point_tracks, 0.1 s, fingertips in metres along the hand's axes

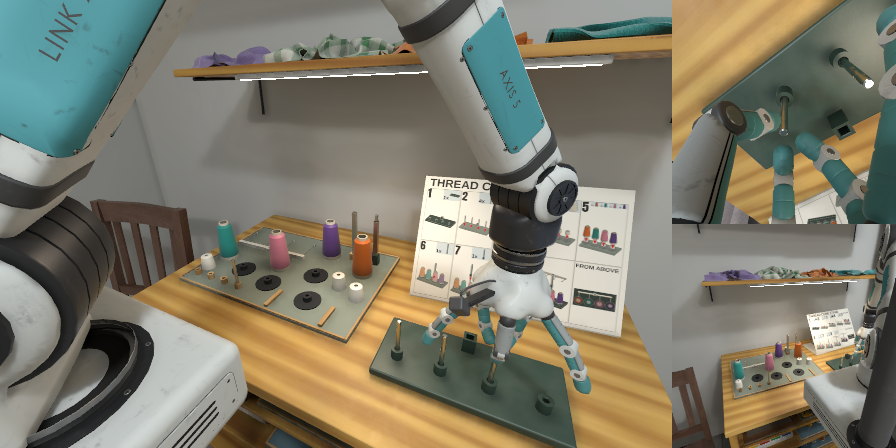R 247 186 471, 6 91 42, 46 -40 80, 21, tips 0 -18 147, 98 -32 140, 11 15 147, -11 15 147, -98 -32 140. Base. Camera 490, -3 -91 -42
0: (511.0, 279.5, 0.420)
1: (496.5, 354.5, 0.454)
2: (497.6, 335.4, 0.487)
3 thumb: (0.000, -0.018, 0.147)
4 index: (0.098, -0.032, 0.140)
5 middle: (0.011, 0.015, 0.147)
6 ring: (-0.011, 0.015, 0.147)
7 little: (-0.098, -0.032, 0.140)
base: (0.000, 0.000, 0.000)

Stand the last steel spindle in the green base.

0: (500.5, 259.8, 0.418)
1: (486.5, 338.5, 0.449)
2: (488.5, 317.1, 0.488)
3 thumb: (0.000, -0.022, 0.147)
4 index: (0.108, -0.035, 0.133)
5 middle: (0.014, 0.019, 0.147)
6 ring: (-0.014, 0.018, 0.147)
7 little: (-0.109, -0.035, 0.133)
